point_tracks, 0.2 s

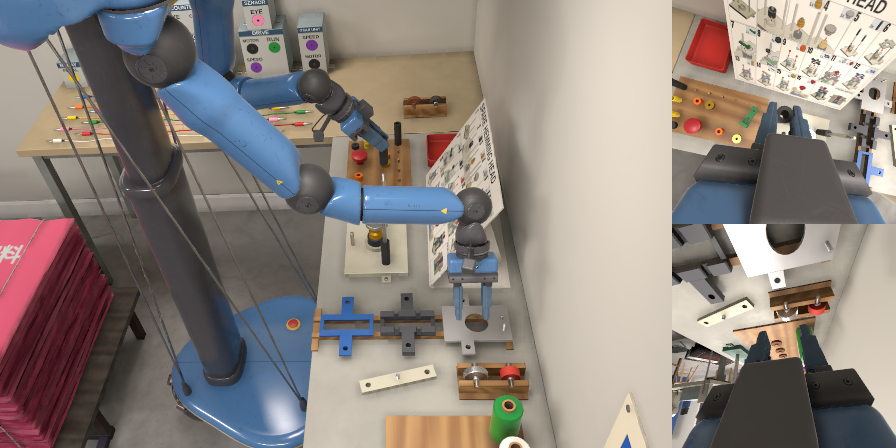R 278 180 1259, 6 96 28, 99 -3 -10, 44. L 111 -200 1490, 71 49 51, 4 70 -72, 21. Base. Camera 1175, -9 -71 -69
0: (471.1, 255.7, 1.226)
1: (455.2, 311.4, 1.262)
2: (486.9, 310.9, 1.256)
10: (346.2, 111.7, 1.429)
11: (381.6, 145.5, 1.476)
12: (380.1, 135.3, 1.505)
base: (0.000, 0.000, 0.000)

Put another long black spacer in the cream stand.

0: (471.1, 255.8, 1.226)
1: (455.1, 311.5, 1.262)
2: (487.0, 310.9, 1.256)
10: (344.3, 113.5, 1.407)
11: (379.7, 148.2, 1.453)
12: (379.6, 140.5, 1.474)
